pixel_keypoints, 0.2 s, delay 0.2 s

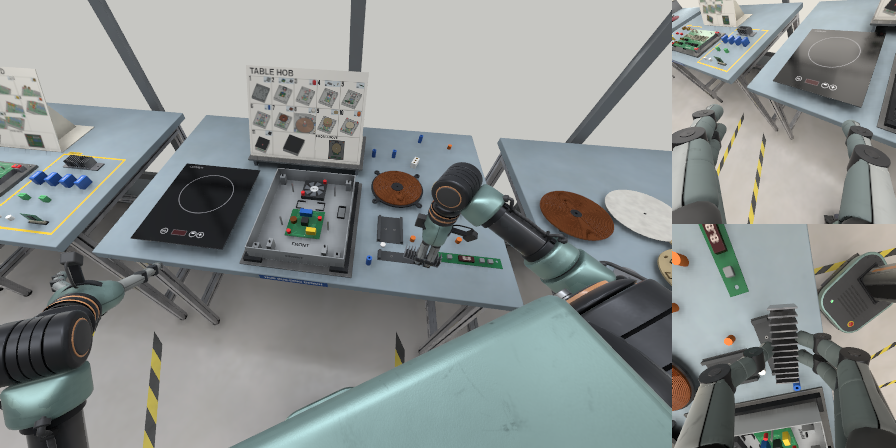R 225 74 671, 0 61 79, -35 74 -57, 22, tips 0 -19 145, 12 20 147, -12 21 146. L -444 101 517, -42 -19 89, 91 -12 40, 126, tips 0 75 145, 12 -74 147, -12 -74 147. Base. Head -22 52. Camera 1537, 0 -61 -79

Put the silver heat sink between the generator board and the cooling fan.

R601495488587533483585545496t500520491i500483494m500484495 L250615500 B500500500
